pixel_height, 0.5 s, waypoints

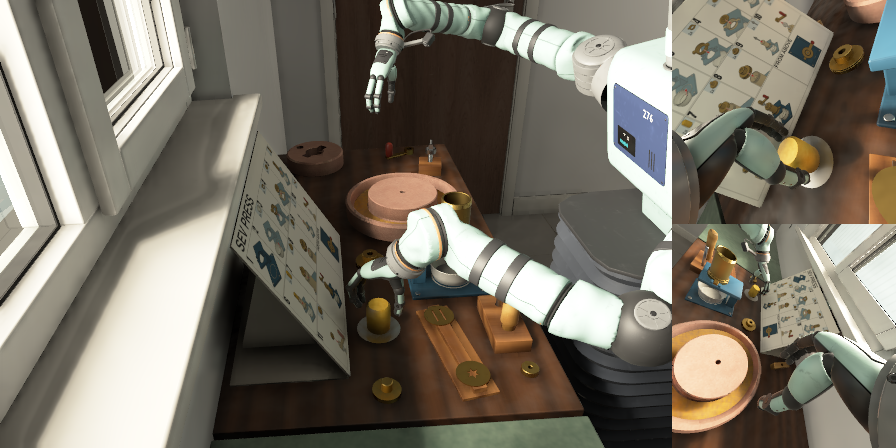R 85 409 1195, 0 100 0, -55 0 -84, 59, tips 12 4 104, 18 75 105, 4 75 106. L 41 604 728, 0 100 0, 88 0 -47, 55, tips 13 -5 105, 18 -73 106, 4 -73 105. Base. Camera 661, -3 52 86, 100 5 0

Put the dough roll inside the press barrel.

R382102252500500500501t500500500i500501500 L378303057500500500467t500489499i500511500m500512499 B500500500
